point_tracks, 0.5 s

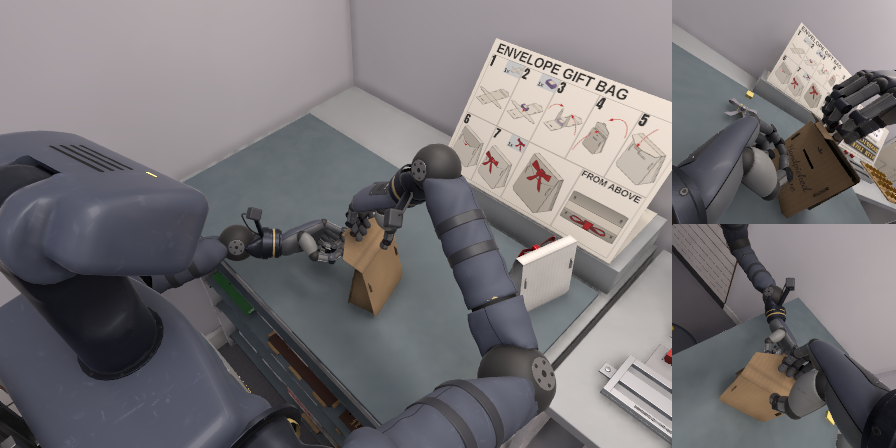R 66 26 907, 7 69 72, -85 -34 41, 34, tips 15 22 124, 21 71 126, 4 71 125, -13 72 121, -27 74 109. L 22 60 994, 84 51 -21, -53 64 -56, 0, tips 18 -40 106, 20 -51 107, 6 -44 70, -10 -40 63, -21 -39 56. Base. Camera 1652, -7 -69 -72
0: (369.6, 188.8, 0.821)
1: (383.7, 242.4, 0.896)
2: (358.1, 232.1, 0.918)
3: (0.015, 0.022, 0.124)
4: (0.021, 0.071, 0.126)
5: (0.004, 0.071, 0.125)
6: (-0.013, 0.072, 0.121)
7: (-0.027, 0.074, 0.109)
10: (297.0, 222.9, 1.019)
11: (343.4, 256.3, 0.989)
12: (348.5, 249.6, 1.000)
13: (0.018, -0.040, 0.106)
14: (0.020, -0.051, 0.107)
15: (0.006, -0.044, 0.070)
16: (-0.010, -0.040, 0.063)
17: (-0.021, -0.039, 0.056)
base: (0.000, 0.000, 0.000)

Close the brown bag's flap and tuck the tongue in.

0: (367.6, 204.8, 0.851)
1: (381.4, 255.3, 0.926)
2: (356.8, 245.1, 0.948)
5: (0.004, 0.072, 0.126)
7: (-0.027, 0.073, 0.109)
10: (304.9, 227.7, 1.015)
11: (351.7, 261.5, 0.984)
12: (356.8, 254.6, 0.995)
13: (0.018, -0.042, 0.105)
14: (0.020, -0.049, 0.106)
15: (0.006, -0.044, 0.068)
16: (-0.010, -0.041, 0.061)
17: (-0.021, -0.040, 0.055)
